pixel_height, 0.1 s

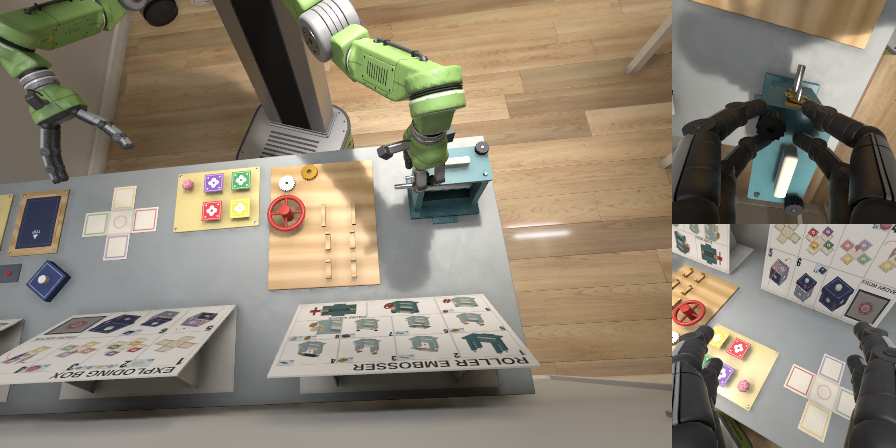R -581 652 397, 36 62 -70, -87 -5 -49, 126, tips 18 -74 147, 18 74 147, -18 74 147, -18 -74 147. L 92 742 375, 0 100 0, -24 0 97, 31, tips 18 23 146, 18 -24 146, -18 -19 148, -18 17 148. Base. Camera 918, -11 94 34, 99 12 0

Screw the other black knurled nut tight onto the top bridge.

R092158266500500500500r500500500 L407173176501498501499t500500500i500501500m500501500r500502501 B500500501
